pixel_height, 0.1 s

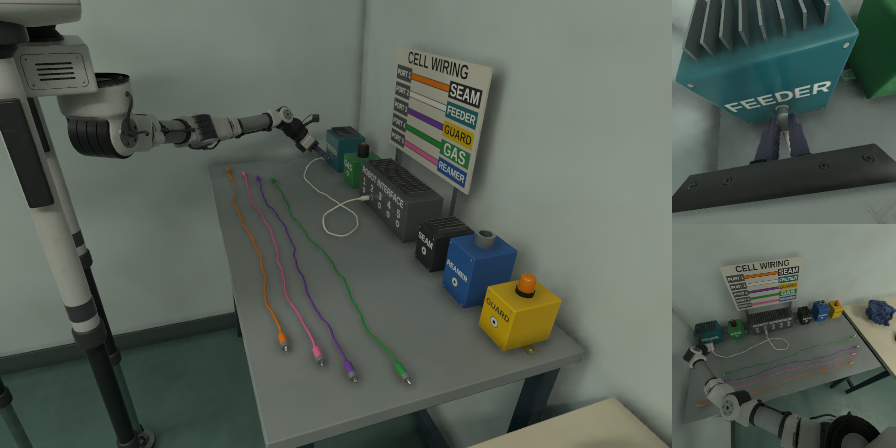R -30 534 1540, 68 69 24, 33 0 -95, 14. Base. Camera 583, 1 48 88, 100 -3 0

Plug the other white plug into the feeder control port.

R323154050500501500518 B500500500
